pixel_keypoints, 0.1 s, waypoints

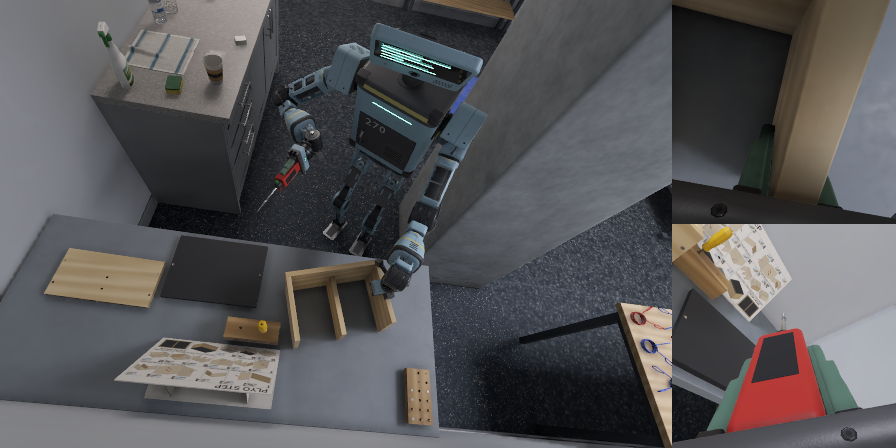R -195 -182 1232, -50 76 -41, -13 -53 -84, 42. L 168 267 1254, -17 42 89, 97 -11 23, 18. Base. Camera 2058, 15 -47 -87

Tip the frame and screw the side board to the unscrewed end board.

R476407524462444512463433519 L551587499544599497540600500 B500499500
